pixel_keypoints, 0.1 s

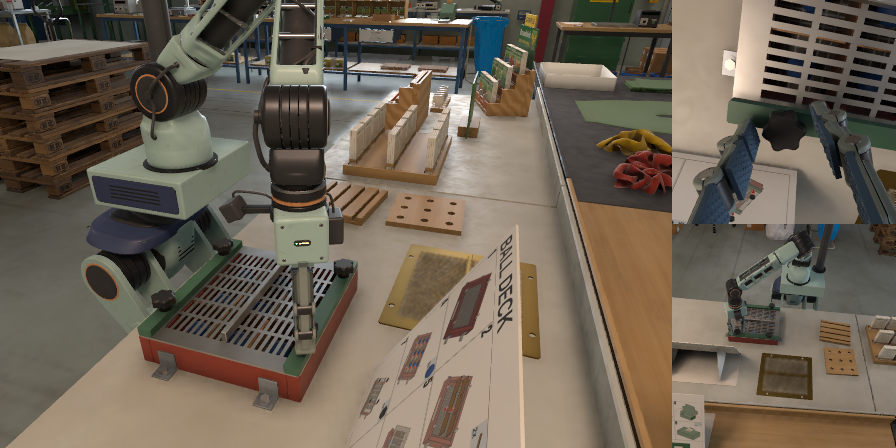R -44 134 626, 0 89 46, -12 -46 88, 50. Base. Camera 500, 0 -89 -46

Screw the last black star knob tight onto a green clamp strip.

R465532500483668509454628490 B500500500
